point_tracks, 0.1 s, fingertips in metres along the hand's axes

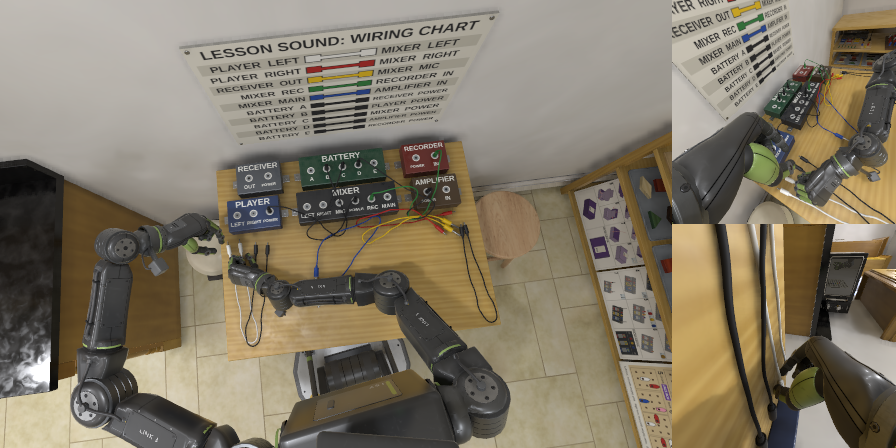R -287 105 1138, -20 -61 77, -97 21 -10, 6, tips 13 32 124, 15 62 125, 7 44 74, -10 40 66, -22 39 59. L -293 52 902, 34 44 83, -58 79 -18, 5, tips 15 -32 124, 15 -61 125, 7 -44 74, -10 -40 66, -22 -39 60. Base. Camera 1965, 0 -21 -98
0: (242.4, 286.0, 1.046)
1: (246.1, 256.2, 1.139)
2: (237.8, 258.0, 1.136)
3 thumb: (0.013, 0.032, 0.124)
4 index: (0.015, 0.062, 0.125)
5 middle: (0.007, 0.044, 0.074)
6 ring: (-0.010, 0.040, 0.066)
7 little: (-0.022, 0.039, 0.059)
10: (181.5, 222.6, 0.802)
11: (211.9, 248.4, 0.900)
12: (218.5, 240.1, 0.904)
13 thumb: (0.015, -0.032, 0.124)
14 index: (0.015, -0.061, 0.125)
15 middle: (0.007, -0.044, 0.074)
16 ring: (-0.010, -0.040, 0.066)
17 little: (-0.022, -0.039, 0.060)
base: (0.000, 0.000, 0.000)

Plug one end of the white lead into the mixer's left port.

0: (242.6, 285.7, 1.049)
1: (246.4, 256.2, 1.142)
2: (238.0, 257.9, 1.140)
3 thumb: (0.015, 0.032, 0.125)
4 index: (0.016, 0.062, 0.126)
7 little: (-0.021, 0.039, 0.059)
10: (181.4, 222.4, 0.803)
11: (211.7, 248.3, 0.900)
12: (218.4, 239.9, 0.905)
13 thumb: (0.014, -0.032, 0.124)
14 index: (0.015, -0.062, 0.125)
15 middle: (0.007, -0.043, 0.074)
